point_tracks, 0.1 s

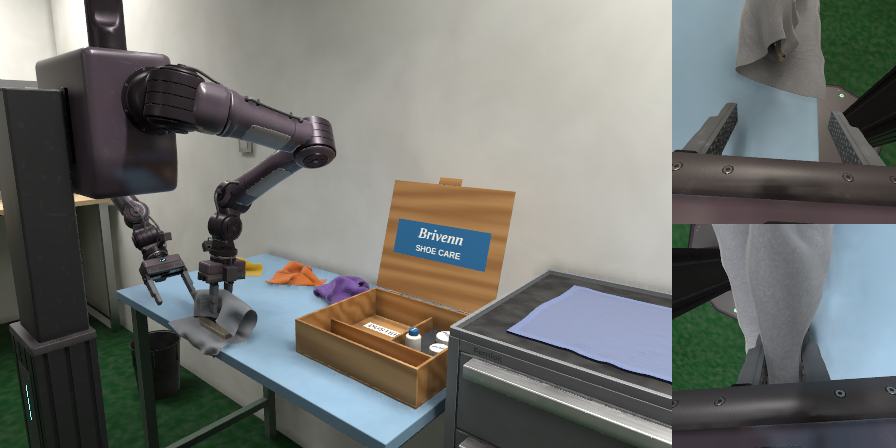R -295 212 1214, -9 99 11, 69 -2 73, 26. L -447 199 1335, 54 76 -36, -69 15 -70, 90. Base. Camera 523, 0 -98 -21
0: (221.9, 260.0, 1.201)
1: (211.1, 307.7, 1.197)
2: (226.7, 305.0, 1.231)
10: (157.7, 260.4, 1.379)
11: (156.2, 299.5, 1.297)
12: (192.7, 289.4, 1.374)
base: (0.000, 0.000, 0.000)

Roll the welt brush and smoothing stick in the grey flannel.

0: (215.0, 261.9, 1.186)
1: (205.9, 309.8, 1.187)
2: (218.5, 307.6, 1.213)
10: (157.7, 260.4, 1.379)
11: (156.1, 299.5, 1.297)
12: (192.6, 289.4, 1.374)
